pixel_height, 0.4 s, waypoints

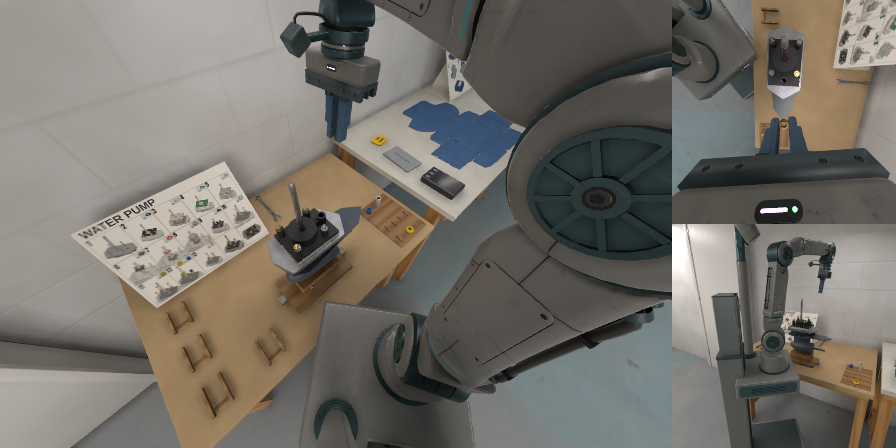R 1 245 383, -7 99 -9, -77 0 64, 12. Base. Head 9 55. Camera 739, 0 82 58, 100 0 0

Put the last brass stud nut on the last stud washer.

R325204365500484500497
